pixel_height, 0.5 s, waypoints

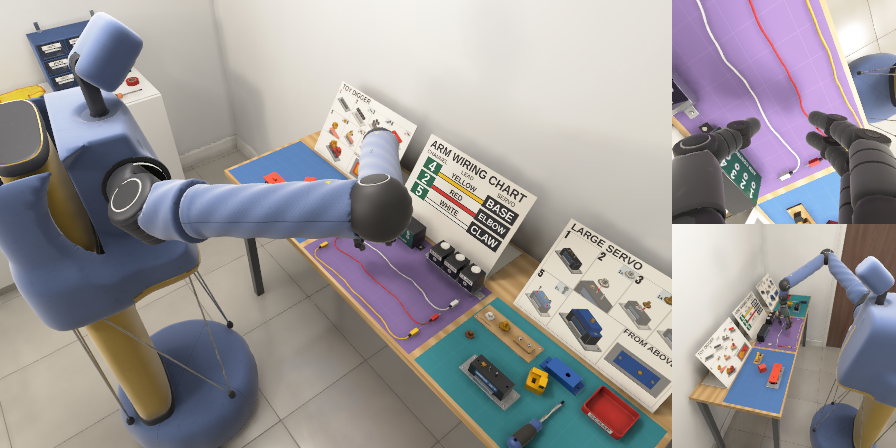R 117 1052 1030, -3 100 0, -100 -3 -8, 61, tips 0 -43 177, 15 41 178, -15 42 178. Base. Camera 1154, 0 69 72, 100 0 0

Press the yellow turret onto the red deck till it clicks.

R426278099498532499499t500500500i500500500m500500500 B500500500
